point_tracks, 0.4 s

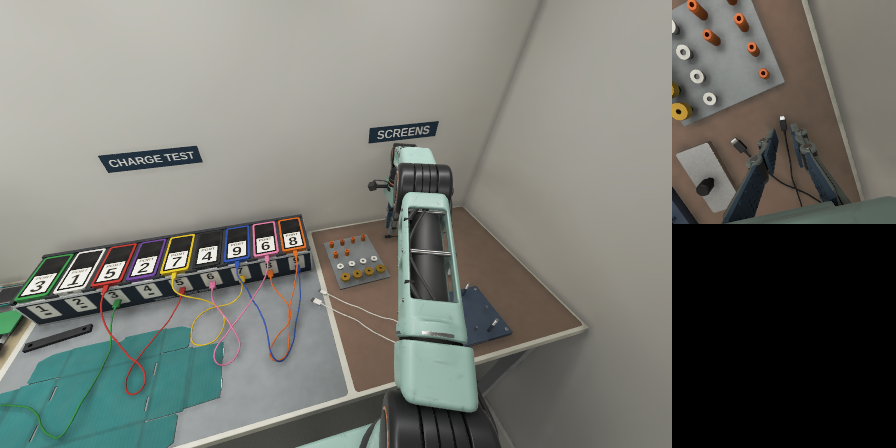R 199 8 974, 0 75 66, -15 -65 75, 24. Base. Camera 698, 0 -76 -65
0: (394.5, 198.2, 0.896)
1: (391.5, 229.2, 0.958)
2: (387.8, 221.2, 0.991)
base: (0.000, 0.000, 0.000)

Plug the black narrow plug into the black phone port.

0: (393.8, 207.3, 0.919)
1: (390.5, 237.0, 0.981)
2: (387.8, 229.0, 1.014)
